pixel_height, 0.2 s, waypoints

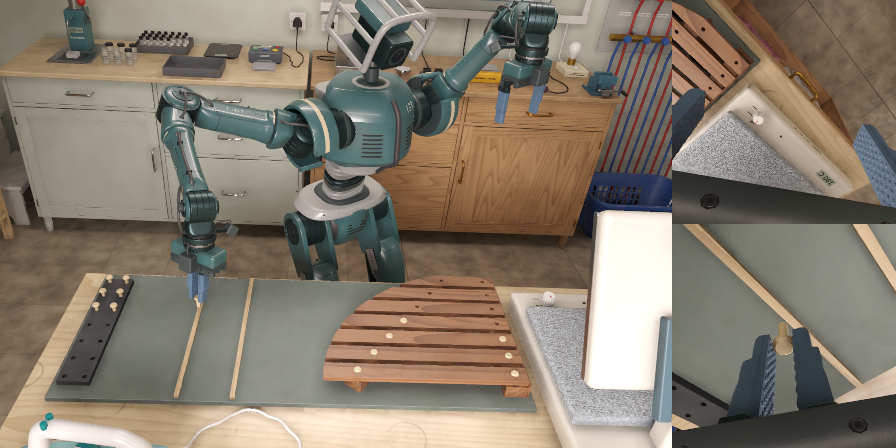R -254 832 971, -7 99 -12, 88 0 -47, 15. L 443 501 1263, 0 100 0, 81 0 59, 110. Base. Camera 952, 3 55 84, 100 -5 0

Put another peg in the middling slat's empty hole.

R225294120501484499485 L516112451500500500500 B500500500
